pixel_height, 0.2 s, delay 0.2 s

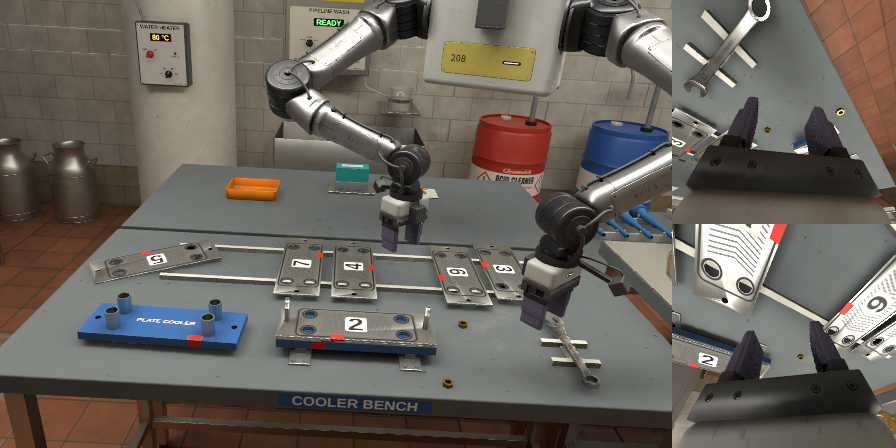R 167 479 1054, 0 100 0, 78 0 62, 59. L 383 480 784, -1 100 0, -78 0 -63, 59. Base. Camera 606, 2 39 92, 100 -5 0

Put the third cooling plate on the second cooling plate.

R425227127501520500500 L544300125501520501500 B500500500
